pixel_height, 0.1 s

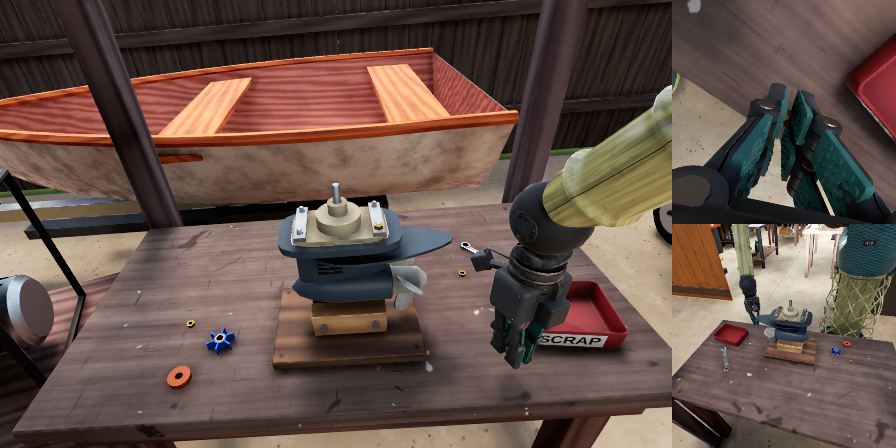R 228 486 360, 0 100 -1, 93 1 38, 8. Base. Camera 553, -4 56 83, 100 7 0

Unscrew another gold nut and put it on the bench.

R508359034501511500492 B500500500
